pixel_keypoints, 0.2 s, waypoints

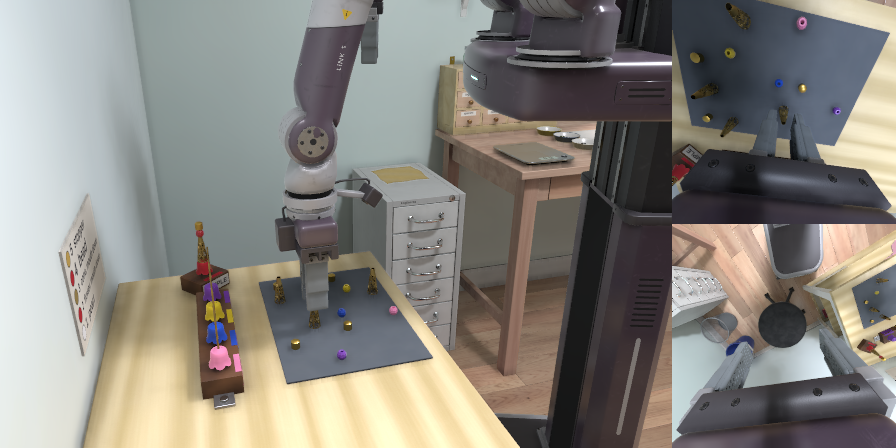R 65 -326 1073, 2 93 37, -9 37 -92, 94. L -29 98 770, 3 93 37, 25 35 -90, 22. Base. Camera 431, -2 -93 -37

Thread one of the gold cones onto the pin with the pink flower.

R533148499 L475501509481631506475607511 B500500500
